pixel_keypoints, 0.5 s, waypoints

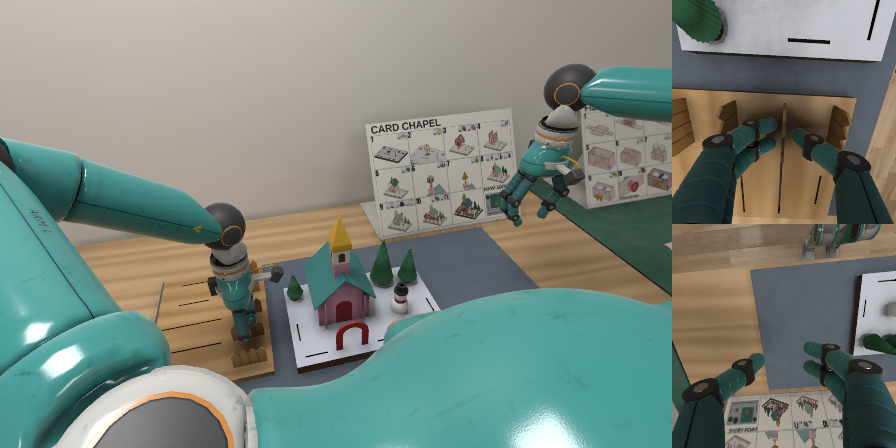R 372 -20 717, 3 81 58, -98 14 -15, 42, tips 0 -30 145, 12 29 147, -12 29 147. L -169 194 700, 2 81 58, 23 56 -80, 16, tips 0 17 145, 12 -16 147, -12 -16 147. Base. Camera 1429, -3 -82 -58

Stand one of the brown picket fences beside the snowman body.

R709397500706480501675486499t500500500i500500500m500500500 L398584500410660508409646492t500493500i500509499m500508499
